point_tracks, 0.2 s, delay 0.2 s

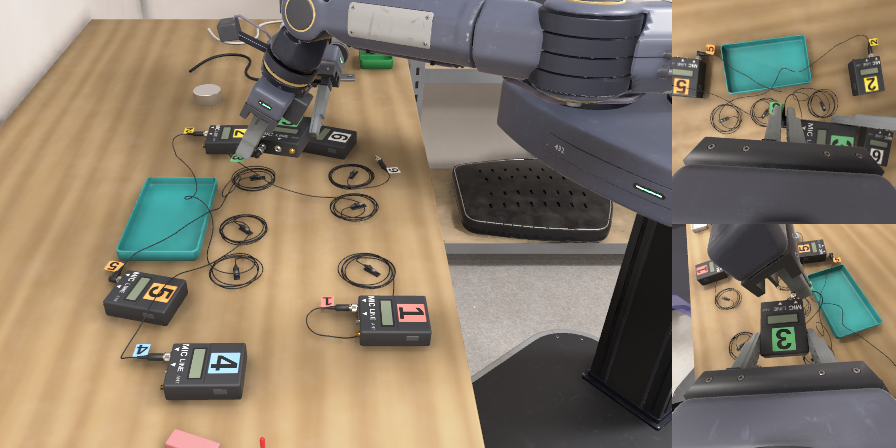R -67 -146 1023, -19 97 -17, -97 -15 21, 64. L -121 -107 961, -45 66 60, 24 -57 79, 7. Camera 586, 0 -81 -58
0: (305.2, 47.7, 1.043)
1: (316.8, 126.9, 1.014)
2: (262.4, 120.2, 1.032)
10: (282.3, 77.1, 0.889)
11: (250.1, 140.6, 0.972)
12: (243.5, 150.0, 0.951)

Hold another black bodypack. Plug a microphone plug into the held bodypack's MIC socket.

0: (302.9, 50.2, 1.035)
1: (311.3, 129.6, 1.006)
2: (262.8, 123.5, 1.021)
10: (285.6, 73.1, 0.898)
11: (253.1, 136.9, 0.980)
12: (248.2, 143.9, 0.964)
